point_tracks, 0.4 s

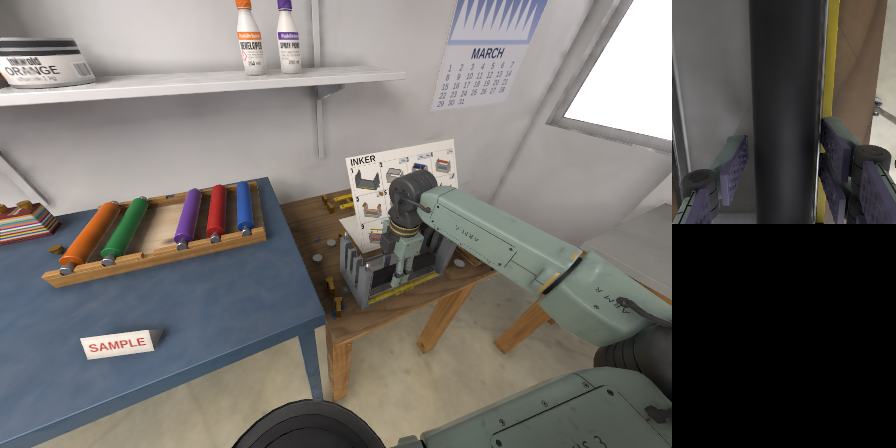R 151 123 595, 0 77 64, 40 59 -71, 49. Base. Head -15 39. Camera 1355, 0 -77 -64
0: (400.0, 236.2, 0.519)
1: (384.5, 260.1, 0.620)
2: (399.6, 279.2, 0.571)
base: (0.000, 0.000, 0.000)
head: (-0.270, 0.689)

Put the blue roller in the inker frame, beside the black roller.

0: (401.6, 229.0, 0.504)
1: (385.4, 254.5, 0.606)
2: (401.1, 273.9, 0.556)
